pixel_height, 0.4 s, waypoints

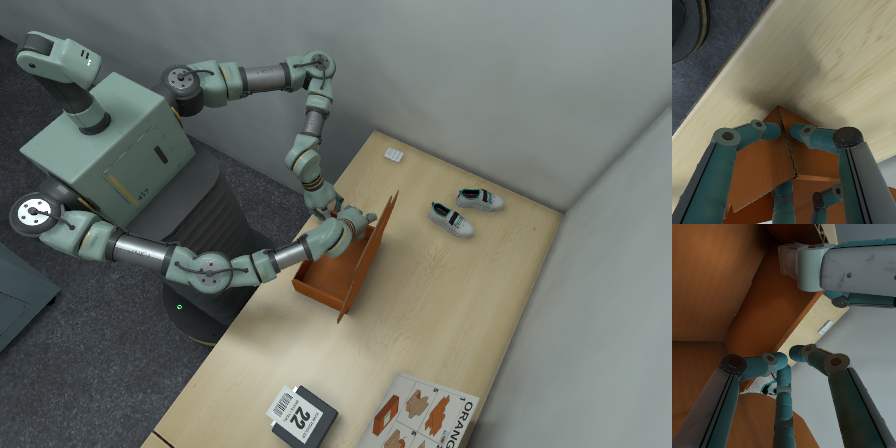R 38 1010 550, 34 72 61, 25 -69 68, 7, tips 0 -4 141, 13 8 147, -13 8 147. L -54 1063 575, 28 92 -25, 71 -3 70, 9, tips 0 16 143, 12 -6 142, -6 -4 140. Base. Camera 1111, -3 88 47, 100 4 0

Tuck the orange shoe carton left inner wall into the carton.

R361220082500500501530t500454512i500500500m499500500 L332219048501500500491t500482491i483515488m508506494 B500500500
